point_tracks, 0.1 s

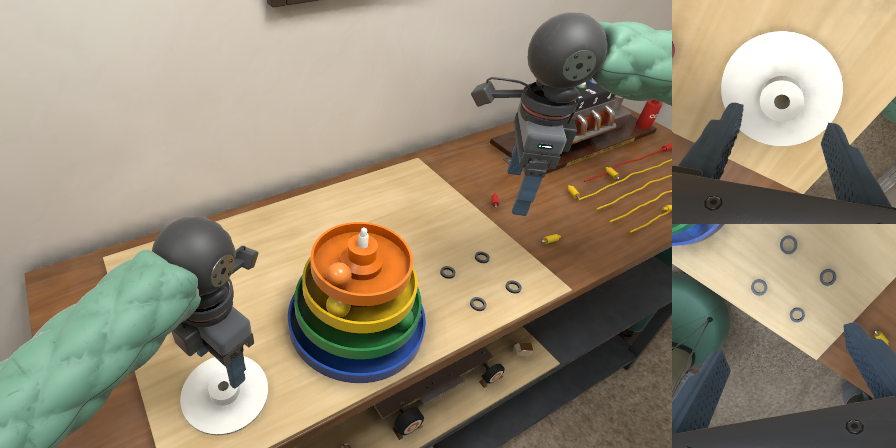R 276 -57 736, -3 74 67, 19 -66 73, 90. L -161 191 673, -3 74 67, 75 45 -48, 62. Camera 686, 3 -74 -67
0: (542.4, 114.4, 0.655)
1: (520.6, 208.1, 0.696)
2: (514.6, 164.4, 0.776)
10: (205.6, 306.0, 0.593)
11: (238.3, 378.9, 0.653)
12: (200.4, 343.7, 0.693)

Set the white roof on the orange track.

0: (542.8, 114.8, 0.656)
1: (520.9, 208.4, 0.696)
2: (514.9, 164.7, 0.776)
10: (204.5, 313.0, 0.599)
11: (236.7, 384.6, 0.660)
12: (199.1, 349.3, 0.699)
